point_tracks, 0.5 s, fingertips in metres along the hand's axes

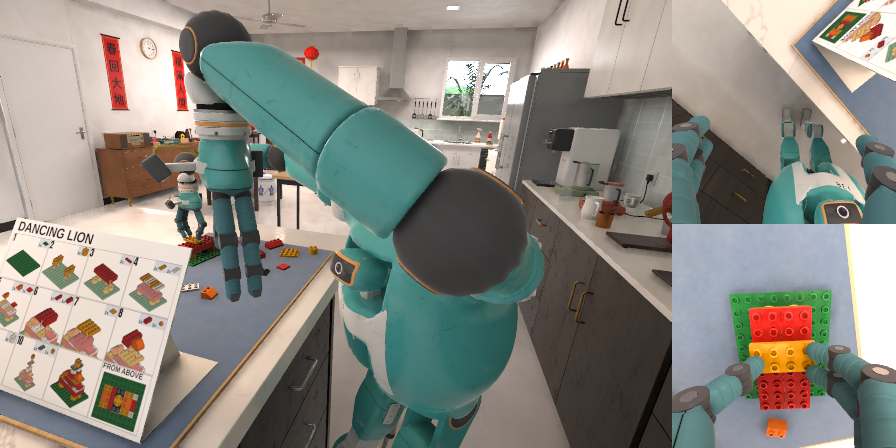R -481 33 1176, -4 95 31, -88 -18 44, 37, tips 0 -26 146, 12 28 147, -12 28 147. L -130 43 435, -4 95 31, -44 -29 85, 126, tips 0 75 145, 12 -74 147, -12 -74 147. Base. Camera 502, 4 -95 -31
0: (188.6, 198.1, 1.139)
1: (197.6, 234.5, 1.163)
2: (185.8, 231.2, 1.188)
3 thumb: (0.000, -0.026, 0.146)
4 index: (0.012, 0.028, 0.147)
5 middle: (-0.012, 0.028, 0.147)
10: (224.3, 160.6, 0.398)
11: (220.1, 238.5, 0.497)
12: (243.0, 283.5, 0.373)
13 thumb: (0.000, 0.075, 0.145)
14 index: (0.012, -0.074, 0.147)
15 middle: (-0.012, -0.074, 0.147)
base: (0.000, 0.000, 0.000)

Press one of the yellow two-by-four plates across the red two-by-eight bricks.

0: (189.0, 199.5, 1.140)
1: (196.3, 235.5, 1.168)
2: (187.5, 232.9, 1.187)
3 thumb: (0.000, 0.004, 0.132)
4 index: (0.012, 0.004, 0.139)
5 middle: (-0.012, 0.005, 0.139)
10: (224.1, 160.7, 0.398)
11: (220.0, 238.6, 0.497)
12: (242.9, 283.7, 0.373)
